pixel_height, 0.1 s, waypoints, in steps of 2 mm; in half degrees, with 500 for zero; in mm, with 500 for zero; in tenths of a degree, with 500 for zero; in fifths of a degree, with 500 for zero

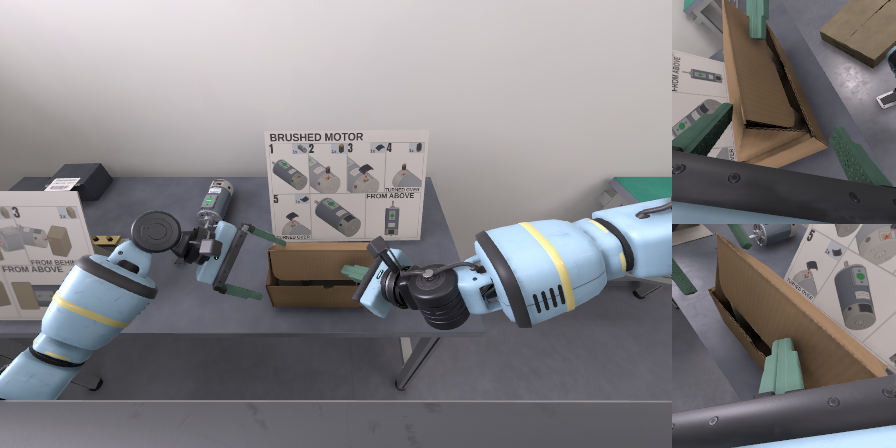R 27 490 315, -59 58 57, 53 -26 81, 0. L -141 490 323, 78 62 6, -40 58 -71, 108. Base. Head 0 48. Camera 1413, 0 74 67, 100 0 0

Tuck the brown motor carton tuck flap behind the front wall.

R348272460500500500500 L267271459 B500500500 E502500
